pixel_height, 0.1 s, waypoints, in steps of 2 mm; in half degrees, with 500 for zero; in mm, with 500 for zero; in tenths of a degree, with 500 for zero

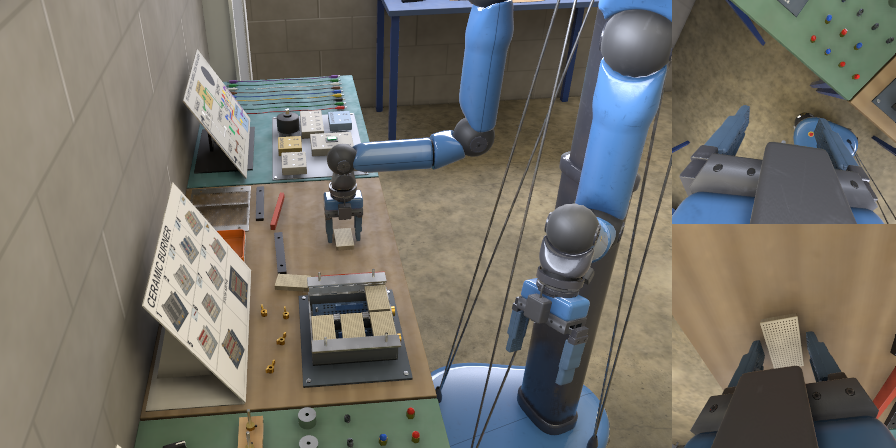R -2 1003 1440, 0 100 0, -100 0 -10, 62. L 307 791 779, -15 96 -26, -54 14 83, 94. Base. Camera 1841, -1 56 83, 100 2 0

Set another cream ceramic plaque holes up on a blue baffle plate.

R343235419500500500460 L538358525 B500500500
